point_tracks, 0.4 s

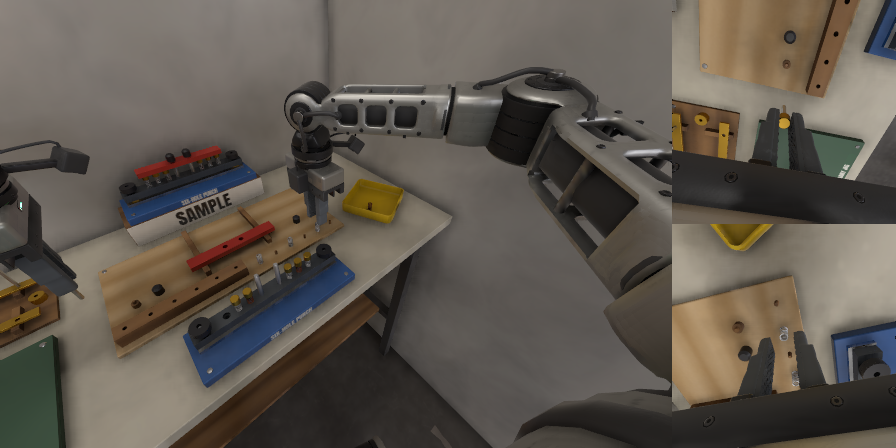R -39 -19 534, 0 75 67, 65 50 -57, 22. L -349 71 335, 0 74 67, 65 51 -57, 11. Base. Camera 385, 0 -75 -67
0: (312.3, 159.8, 0.454)
1: (309.7, 208.5, 0.546)
2: (322.2, 218.5, 0.522)
10: (-25.2, 204.0, 0.255)
11: (61.4, 286.6, 0.326)
12: (60.0, 271.2, 0.344)
base: (0.000, 0.000, 0.000)

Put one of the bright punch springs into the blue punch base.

0: (313.2, 170.8, 0.468)
1: (310.5, 216.6, 0.560)
2: (322.7, 226.6, 0.536)
10: (-25.4, 204.0, 0.255)
11: (61.1, 283.7, 0.330)
12: (60.2, 273.8, 0.341)
